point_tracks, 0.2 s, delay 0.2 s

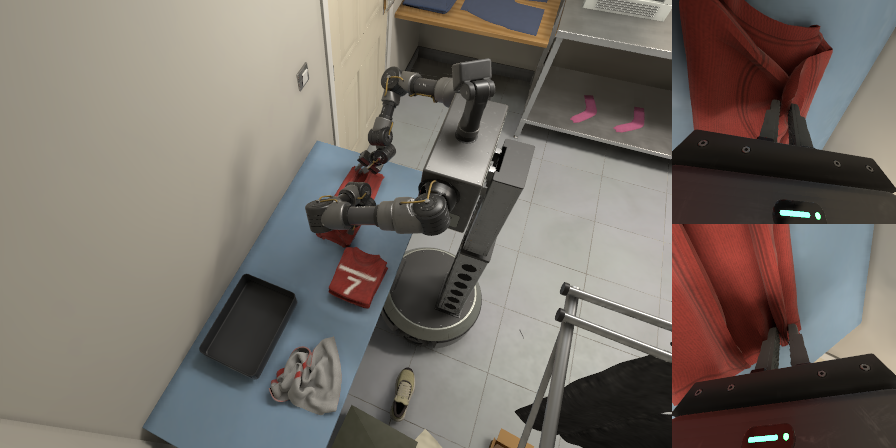R 109 -258 1962, -49 23 84, -77 -56 -30, 14. L 14 -14 1807, -48 24 85, -78 -56 -28, 14. Base. Camera 1573, -6 -52 -85
0: (372.5, 159.5, 1.862)
1: (360.8, 170.8, 1.967)
2: (355.3, 166.4, 1.957)
10: (352.2, 212.5, 1.706)
11: (335.1, 217.5, 1.803)
12: (341.1, 221.8, 1.812)
base: (0.000, 0.000, 0.000)

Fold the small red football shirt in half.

0: (371.2, 157.6, 1.854)
1: (362.7, 170.9, 1.962)
2: (356.7, 166.9, 1.956)
10: (351.8, 211.1, 1.699)
11: (336.9, 217.9, 1.800)
12: (344.1, 222.5, 1.807)
